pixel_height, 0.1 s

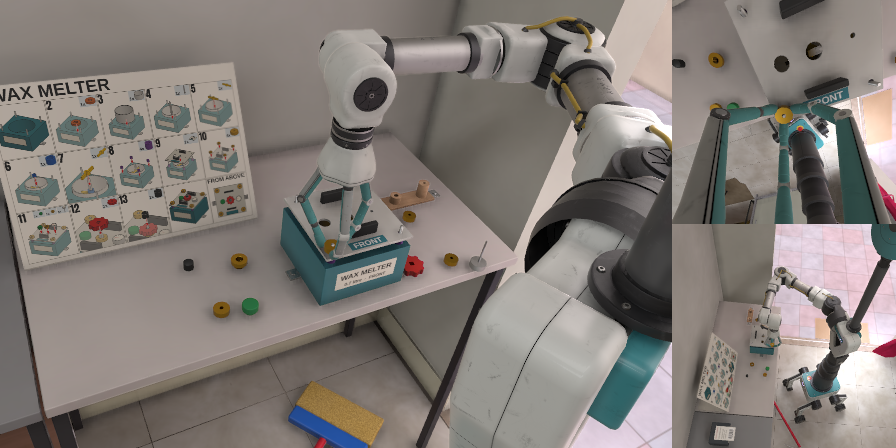R 76 630 704, 0 100 0, 92 0 -38, 21, tips 0 -17 199, 15 8 199, -15 8 199. Base. Camera 753, 8 64 77, 99 -13 0

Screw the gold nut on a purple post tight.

R332244124500502500485t500519493i474489489m521483490 B500500500
